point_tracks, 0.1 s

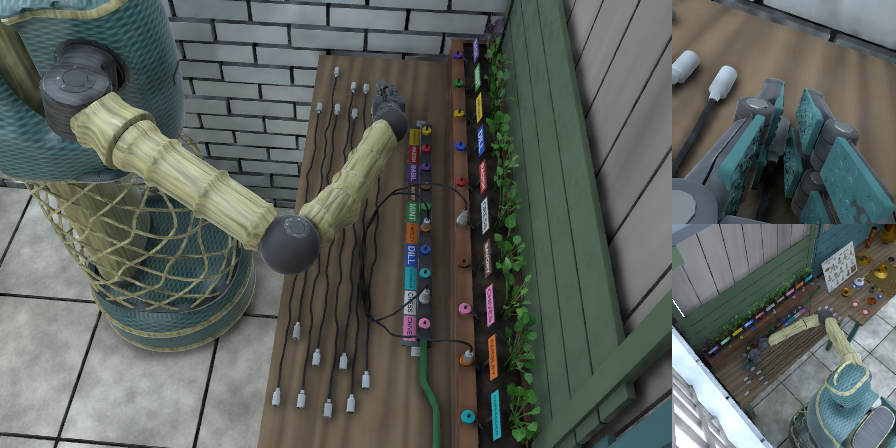R 137 -353 1723, 2 -49 87, 100 3 -1, 13. Base. Camera 1246, 0 -57 -82
0: (387.3, 109.0, 1.619)
1: (379.1, 94.2, 1.723)
2: (391.0, 94.5, 1.723)
base: (0.000, 0.000, 0.000)

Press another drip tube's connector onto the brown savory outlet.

0: (387.3, 108.2, 1.615)
1: (381.5, 93.6, 1.720)
2: (388.8, 93.8, 1.720)
